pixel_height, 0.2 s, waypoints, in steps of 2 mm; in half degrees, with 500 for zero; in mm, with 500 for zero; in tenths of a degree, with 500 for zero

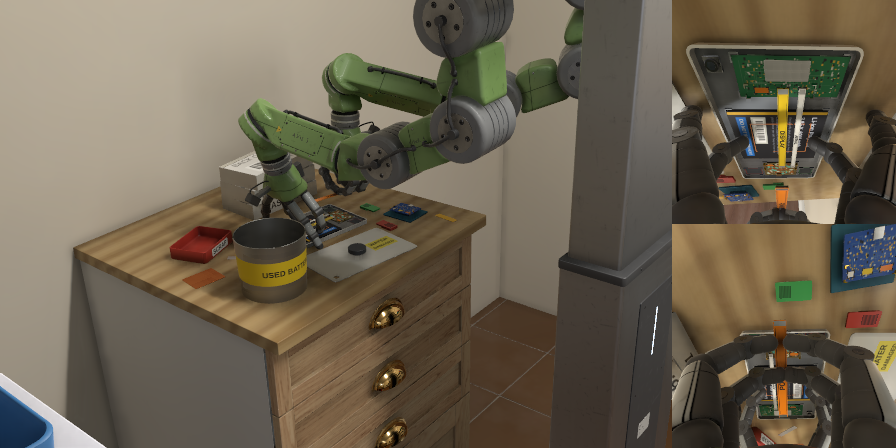R -19 681 1650, -5 100 -4, 65 0 -76, 4, tips 19 -13 130, 18 7 131, -18 6 130, -18 -6 130. L -119 720 1573, 19 96 19, -64 -2 77, 126, tips 19 90 138, 18 -90 139, -18 -47 141, -18 36 144. Base. Camera 1628, -2 41 91, 100 6 0

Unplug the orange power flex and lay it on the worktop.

R350184474500500499496t500503498i500495497m500496498r500504498 L300233448498500500500t500500500i500500500m500488501r500504502 B500500500
